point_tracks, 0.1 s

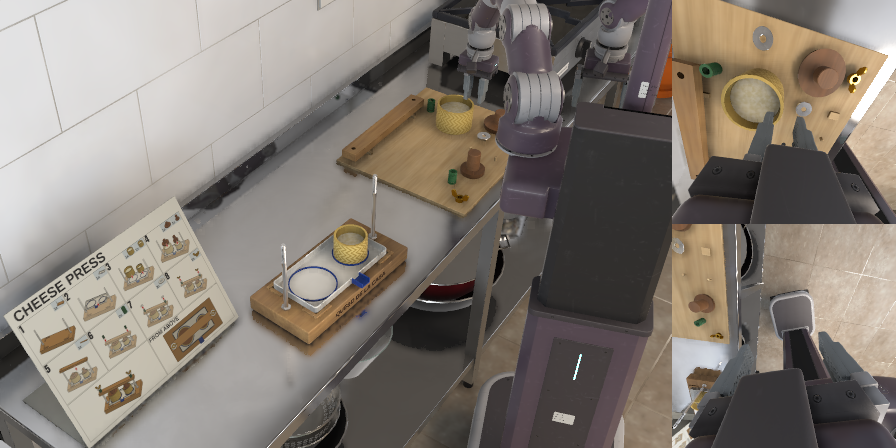R 600 -277 1989, 0 77 64, 96 17 -21, 94. L 374 -346 2345, 0 77 64, 85 34 -40, 30. Base. Camera 1361, 0 -77 -64
0: (608.0, 55.0, 1.913)
1: (572.0, 98.2, 2.001)
2: (623.1, 105.4, 1.978)
10: (478.4, 54.8, 2.269)
11: (482.2, 97.2, 2.335)
12: (465.2, 92.0, 2.355)
base: (0.000, 0.000, 0.000)

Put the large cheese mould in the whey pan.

0: (607.9, 55.0, 1.913)
1: (571.9, 98.2, 2.001)
2: (623.0, 105.4, 1.978)
10: (476.9, 58.4, 2.277)
11: (480.7, 100.5, 2.343)
12: (463.8, 95.4, 2.363)
